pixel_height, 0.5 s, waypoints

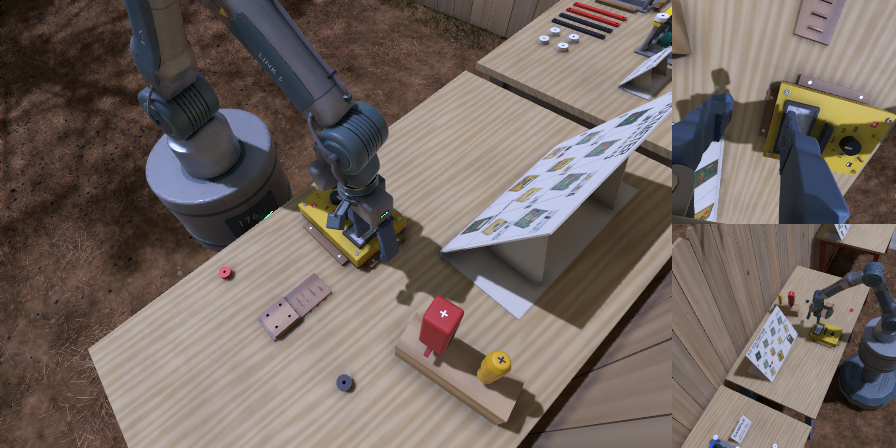R -21 601 367, 0 100 1, -63 0 77, 61. Base. Camera 697, -11 84 54, 99 13 0

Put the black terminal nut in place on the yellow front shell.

R340327098507518506482 B500500500
